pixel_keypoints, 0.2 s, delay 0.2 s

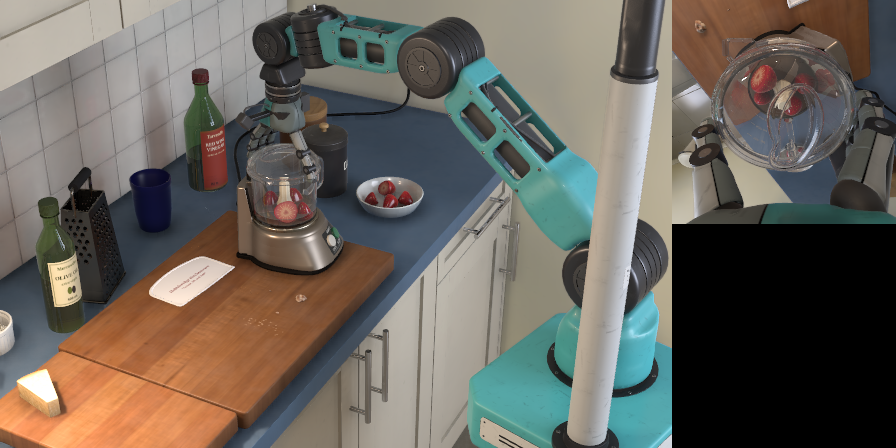R -89 -105 1921, -1 86 51, -69 -38 62, 106, tips 0 -69 119, 19 67 121, 0 69 120, -19 66 121. Camera 1078, -1 -87 -50

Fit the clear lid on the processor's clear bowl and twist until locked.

R448326504469442503427400506t500544509i500476507m500476508r500477507
